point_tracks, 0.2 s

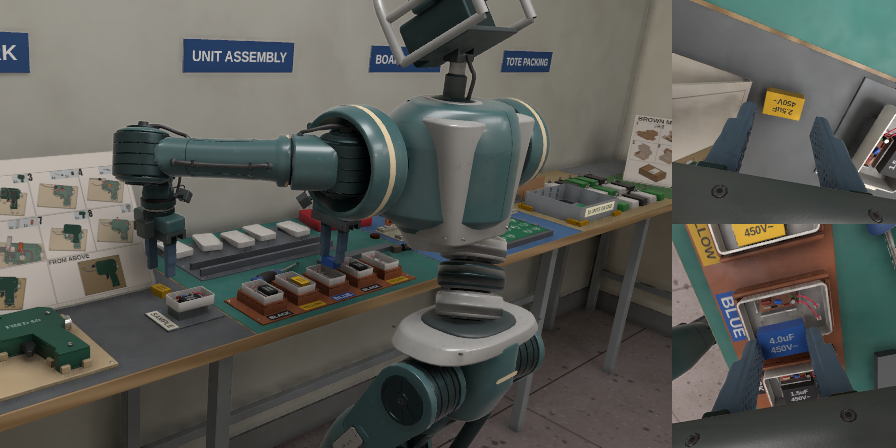R -8 68 1551, -9 95 31, -69 -28 67, 37. L -361 89 1442, -5 93 36, 77 27 -58, 47. Base. Camera 618, 9 -95 -30
0: (336.5, 201.8, 1.514)
1: (340.5, 257.6, 1.531)
2: (322.8, 249.5, 1.570)
10: (157.9, 211.4, 1.399)
11: (170.5, 270.9, 1.422)
12: (150.2, 261.1, 1.461)
base: (0.000, 0.000, 0.000)

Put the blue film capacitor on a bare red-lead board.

0: (336.0, 203.7, 1.514)
1: (339.1, 259.0, 1.534)
2: (323.2, 251.7, 1.568)
10: (157.9, 215.0, 1.401)
11: (170.5, 274.3, 1.424)
12: (150.2, 264.4, 1.464)
